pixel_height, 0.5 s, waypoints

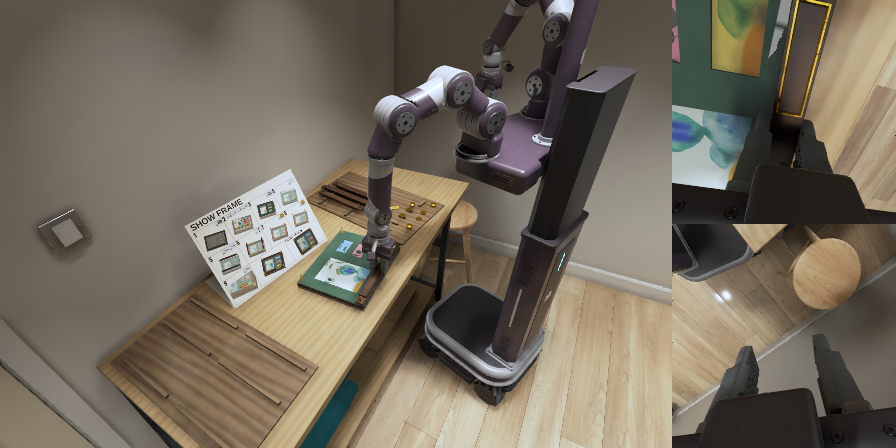R 560 552 1469, -1 100 1, -49 -1 87, 50. L 64 826 843, 0 100 0, 87 0 -49, 24. Base. Camera 870, -6 60 80, 100 9 0

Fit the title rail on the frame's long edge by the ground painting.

R484104317500500500500 L378269040500500500490 B500500500
